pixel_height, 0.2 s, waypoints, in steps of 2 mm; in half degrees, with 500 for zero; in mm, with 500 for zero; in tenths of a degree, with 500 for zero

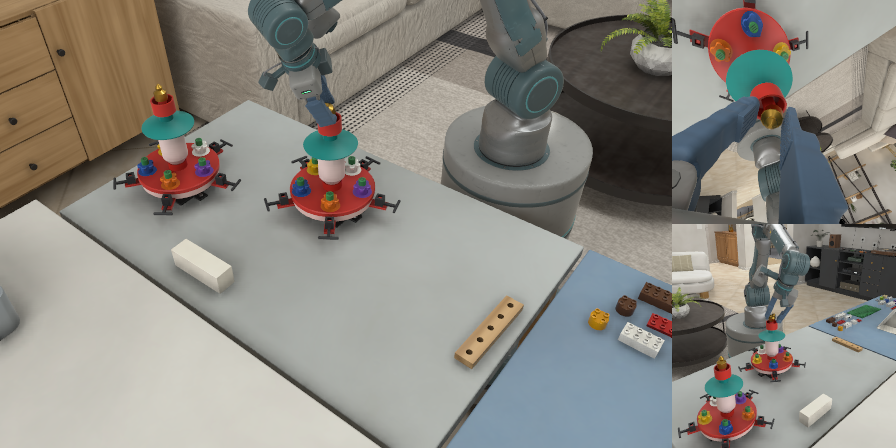R -40 628 1050, 26 87 41, -8 -40 91, 32. Base. Camera 1640, -2 67 74, 100 3 0

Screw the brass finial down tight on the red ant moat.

R325102505 B500500500
